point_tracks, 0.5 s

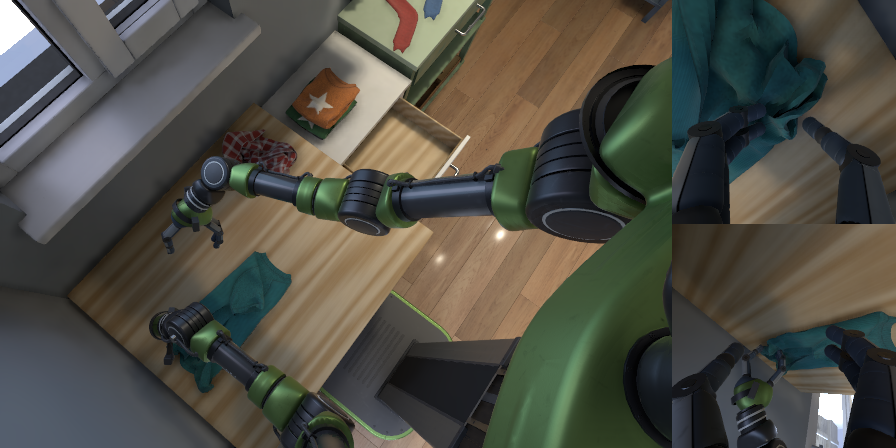R -356 51 1035, -22 66 72, 89 -17 43, 90, tips 0 -54 146, 12 53 146, -12 53 146. L -396 273 1076, -9 30 95, -99 -7 -7, 40, tips 0 29 146, 12 -28 147, -12 -28 147. Base. Camera 1918, 3 -28 -96
0: (191.0, 210.7, 0.948)
1: (169.4, 247.8, 1.011)
2: (215.0, 239.3, 1.058)
3: (0.000, -0.054, 0.146)
4: (0.012, 0.053, 0.146)
5: (-0.012, 0.053, 0.146)
10: (169.5, 325.1, 0.962)
11: (170.9, 327.3, 1.074)
12: (194.6, 328.5, 1.078)
13: (0.000, 0.029, 0.146)
14: (0.012, -0.028, 0.147)
15: (-0.012, -0.028, 0.147)
base: (0.000, 0.000, 0.000)

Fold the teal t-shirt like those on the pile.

0: (191.1, 210.7, 0.948)
1: (169.3, 247.8, 1.011)
2: (215.1, 239.3, 1.058)
4: (0.012, 0.053, 0.147)
5: (-0.012, 0.053, 0.147)
10: (155.1, 324.6, 0.904)
11: (151.1, 330.4, 1.015)
12: (196.6, 323.7, 1.023)
13: (0.000, 0.054, 0.146)
14: (0.012, -0.053, 0.147)
15: (-0.012, -0.053, 0.147)
